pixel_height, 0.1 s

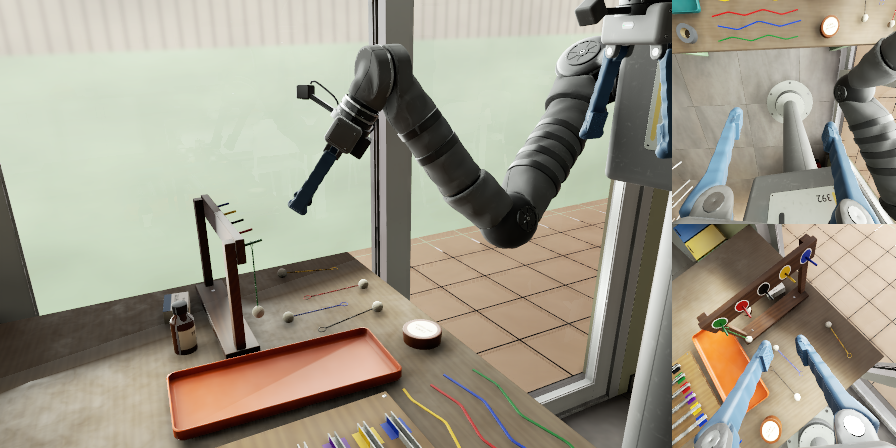R -67 254 852, -56 83 5, 11 1 99, 37. L 378 133 672, 0 100 0, -22 0 98, 124. Camera 470, -1 33 94, 100 4 0

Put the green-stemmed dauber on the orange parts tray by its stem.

R303211205501485514500
